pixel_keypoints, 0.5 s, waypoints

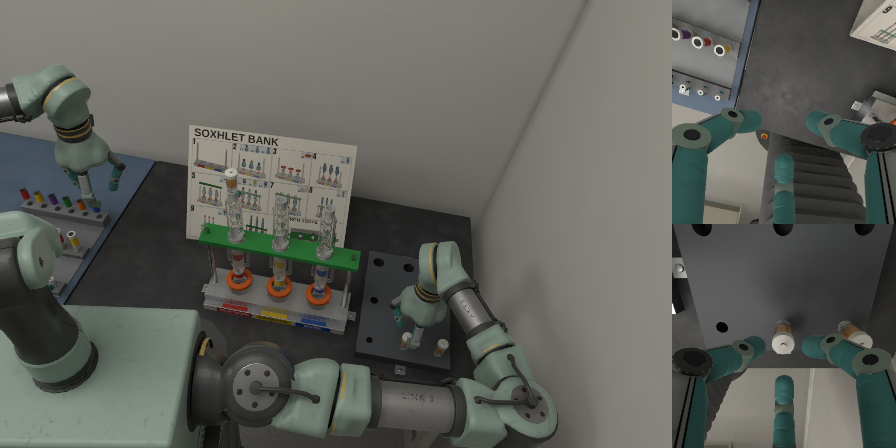R 165 230 1033, -10 66 74, 77 52 -36, 37, tips 0 -26 147, 23 13 147, -23 13 147. L -498 -68 992, -10 66 74, 75 -44 49, 44, tips 0 30 147, 26 -15 147, -26 -15 147. Base. Camera 1008, 10 -67 -74

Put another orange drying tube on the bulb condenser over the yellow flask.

R581630536558658533581684532t500500500i500501500m500500500 L245383500279440502246460498t500500500i500500500m500500500 B500500500
